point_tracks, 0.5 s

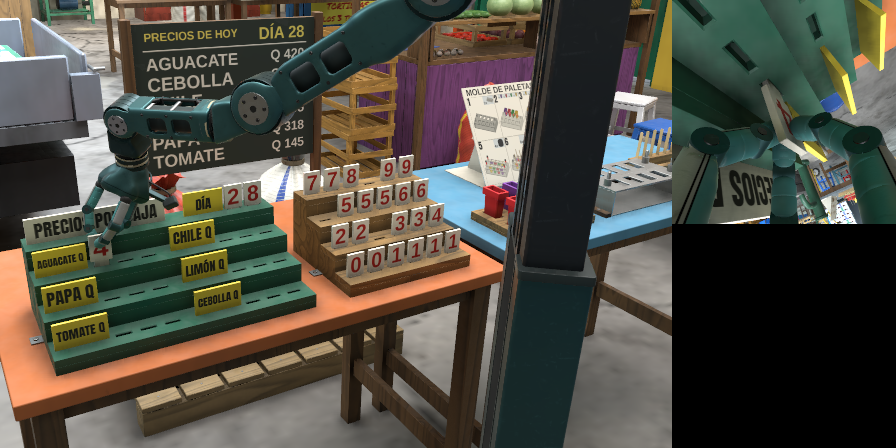R -443 27 1309, -45 89 5, -40 -15 -91, 2, tips 0 -8 150, 12 7 152, -5 3 151. Base. Camera 709, 2 -92 -39
0: (125.9, 180.0, 1.303)
1: (101.9, 238.2, 1.319)
2: (93.8, 236.7, 1.299)
3: (0.000, -0.008, 0.150)
4: (0.012, 0.007, 0.152)
5: (-0.005, 0.003, 0.151)
base: (0.000, 0.000, 0.000)

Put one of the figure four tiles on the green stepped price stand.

0: (126.2, 185.0, 1.307)
1: (102.2, 242.9, 1.322)
2: (94.3, 241.5, 1.303)
3: (0.000, 0.004, 0.143)
4: (-0.008, -0.004, 0.139)
5: (0.013, -0.007, 0.138)
base: (0.000, 0.000, -0.001)
